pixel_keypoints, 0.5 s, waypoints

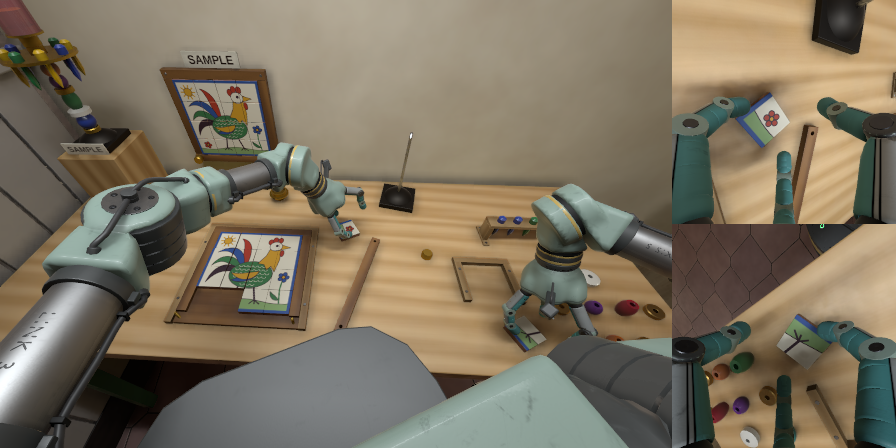R 394 197 519, 16 89 42, -37 -34 87, 77, tips 0 -46 147, 40 23 147, -41 24 147. L 32 -19 715, 50 40 77, 76 -62 -16, 77, tips 0 46 147, 40 -24 147, -41 -24 147. Base. Head -21 47. Camera 571, 0 -68 -73

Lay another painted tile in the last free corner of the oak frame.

R714577497733682491678629502t500500500i500500500m500500500 L493467544528482539503513536t500499500i499501500m501500500
